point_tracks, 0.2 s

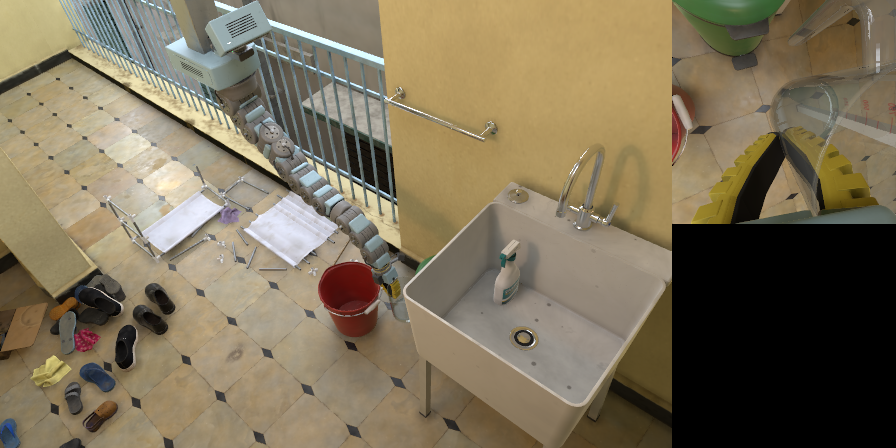R 218 265 1994, 37 78 50, 63 18 -76, 2. Base. Camera 2145, -15 -69 -71
0: (382.8, 270.2, 1.934)
1: (391.2, 293.0, 2.002)
2: (395.3, 294.7, 1.985)
base: (0.000, 0.000, 0.000)

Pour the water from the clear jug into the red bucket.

0: (381.7, 269.0, 1.940)
1: (390.9, 291.8, 2.007)
2: (394.6, 293.3, 1.991)
